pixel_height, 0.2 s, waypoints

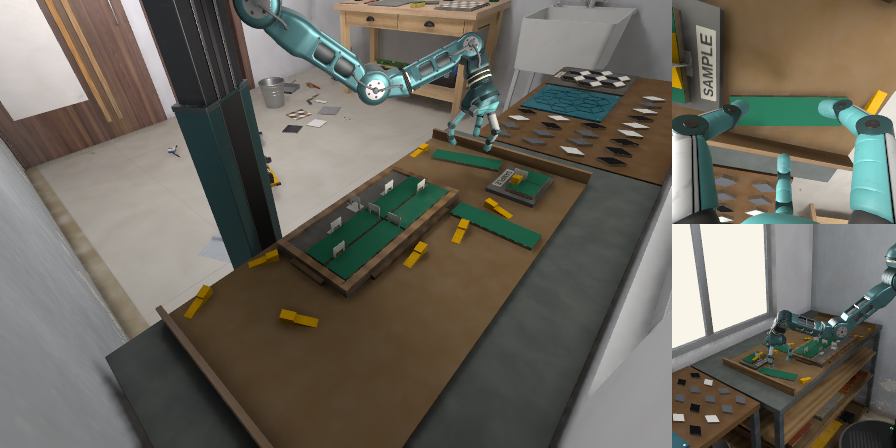R 370 474 925, 0 100 0, -51 0 86, 91, tips 0 -54 152, 46 27 152, -46 27 153. Base. Camera 563, -4 64 77, 100 7 0

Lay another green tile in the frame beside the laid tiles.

R472139087500500500500t500500500i500500500m500500500 B500500499
